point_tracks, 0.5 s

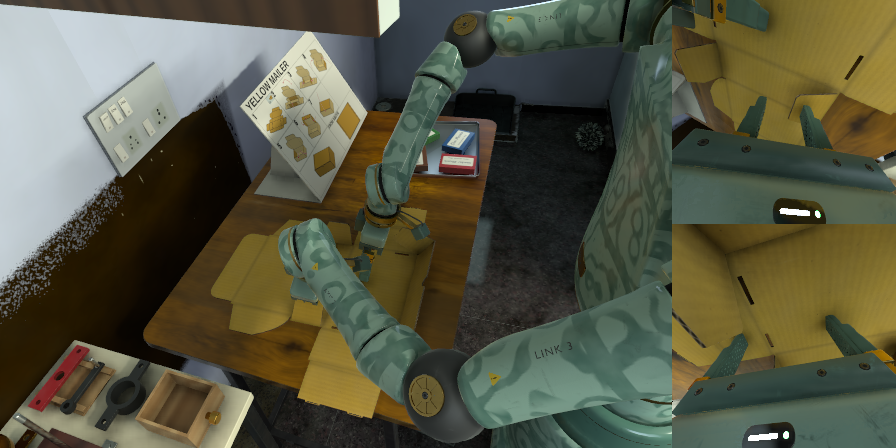R 77 65 945, -8 66 75, -32 69 -65, 109. L -41 114 853, 0 37 93, -25 90 -36, 48. Base. Camera 730, -13 -71 -70
0: (379.5, 215.8, 0.855)
1: (378.7, 232.1, 0.986)
2: (362.6, 276.8, 0.903)
10: (310.5, 264.1, 0.742)
11: (309.1, 298.8, 0.841)
12: (318.5, 265.6, 0.865)
base: (0.000, 0.000, 0.000)

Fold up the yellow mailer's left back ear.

0: (379.7, 221.0, 0.865)
1: (378.8, 236.1, 0.997)
2: (363.4, 281.2, 0.913)
10: (313.0, 271.9, 0.767)
11: (313.3, 301.5, 0.870)
12: (321.5, 268.6, 0.891)
